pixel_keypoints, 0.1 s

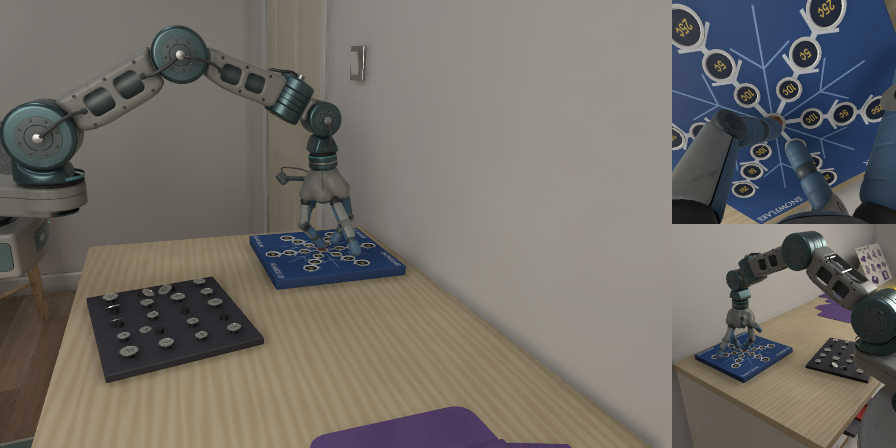R -18 33 1115, 5 94 33, 88 -20 42, 14, tips 0 -16 157, 124 0 138, 0 16 158, -124 0 138. Base. Camera 403, 3 -96 -29

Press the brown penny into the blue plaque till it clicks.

R487447501484528502498522502t500500500i499500501m500500500r500500500 B500500500
